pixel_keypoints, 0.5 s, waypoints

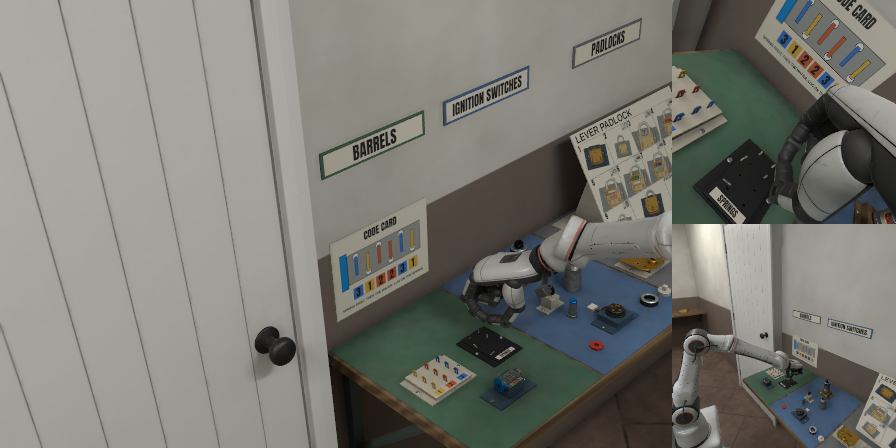R 319 206 1815, -6 82 57, -84 -35 41, 0, tips 24 57 154, 26 75 157, 9 63 96, -14 59 86, -31 57 78. Base. Camera 1144, -8 -87 -49

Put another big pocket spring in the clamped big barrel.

R660584504655653503644645505t500493500i499508500m500500503r500500503l500500504 B500500500
